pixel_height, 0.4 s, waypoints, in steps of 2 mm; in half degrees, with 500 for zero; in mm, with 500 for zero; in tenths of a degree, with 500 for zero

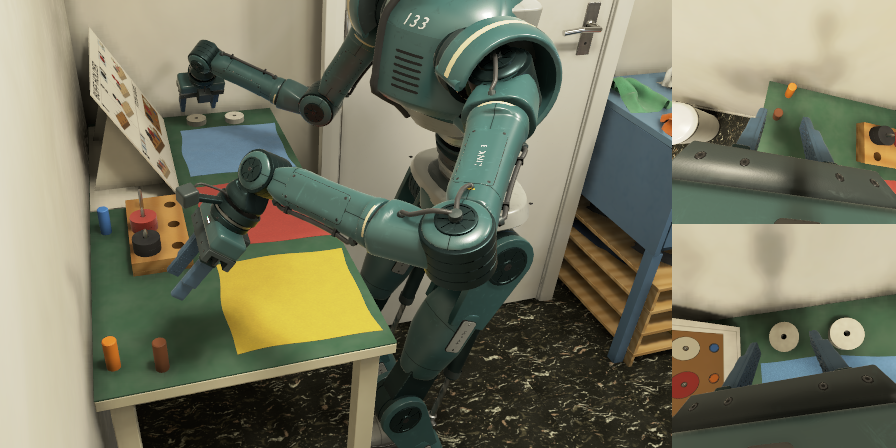R -335 742 1657, -22 82 52, 92 1 39, 69. L -207 631 787, -62 77 -18, -29 -1 96, 47. Base. Camera 1583, 2 55 83, 100 -4 0

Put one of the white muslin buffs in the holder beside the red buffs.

R195110407500500500500 L178278476 B500500500
